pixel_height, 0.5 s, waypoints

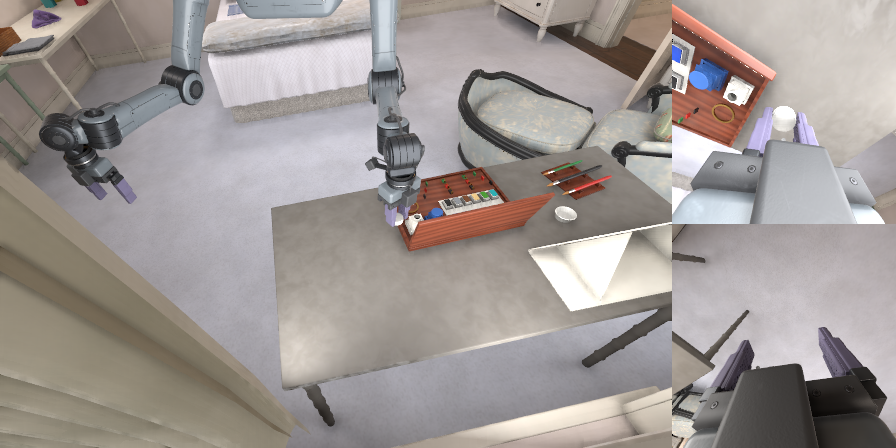R -682 572 649, 0 100 0, -97 0 23, 94. L 106 632 561, 0 100 -1, -83 0 -56, 33. Base. Camera 789, -7 75 65, 100 9 0

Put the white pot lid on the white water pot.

R114195216 L410201157501450500490 B500500500
